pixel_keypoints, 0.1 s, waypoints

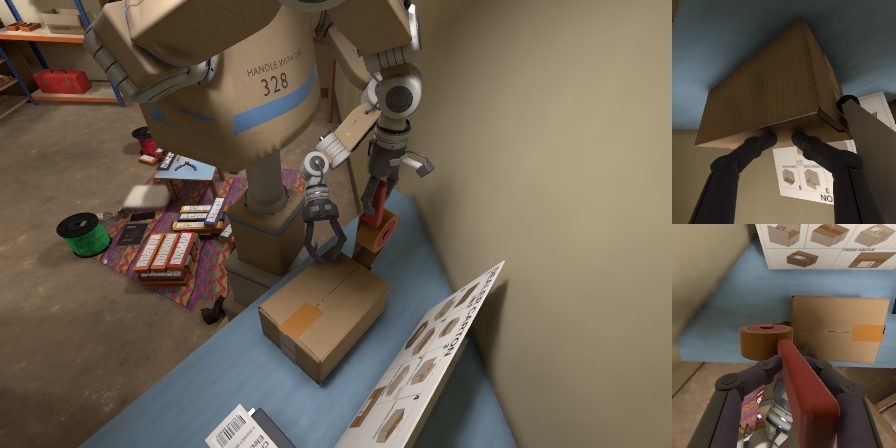R 90 -45 640, -4 69 72, -66 52 -54, 15, tips 0 -7 145, 0 25 146. L -23 85 766, 15 99 -8, 97 -13 21, 15, tips 0 17 145, 0 -15 146. Base. Camera 741, 7 -71 -70

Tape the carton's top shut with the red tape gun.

R551395500544464493538470506t500526483i500466484 L483479500499547501481551499t500504503i500494502 B500500501
